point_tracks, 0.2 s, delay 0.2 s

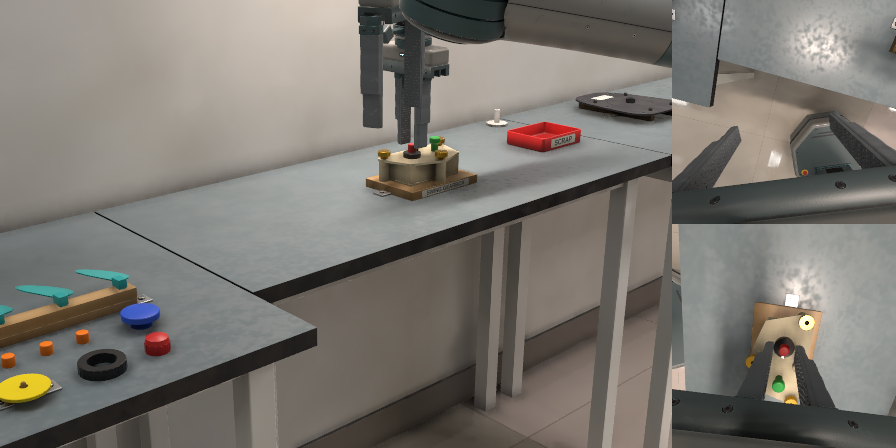R 136 -152 1641, 2 94 33, -65 -24 72, 30. L 77 -156 1234, 1 94 33, 44 -30 85, 128. Camera 491, -1 -94 -33
0: (412.0, 70.5, 1.602)
1: (421.4, 140.3, 1.623)
2: (401.4, 135.3, 1.660)
10: (393.6, 15.4, 1.195)
11: (413.2, 96.5, 1.297)
12: (370.3, 118.0, 1.172)

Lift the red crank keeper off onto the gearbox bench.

0: (412.1, 74.4, 1.604)
1: (421.4, 144.1, 1.625)
2: (401.4, 139.0, 1.662)
10: (393.7, 15.4, 1.195)
11: (413.2, 96.5, 1.297)
12: (370.3, 118.0, 1.172)
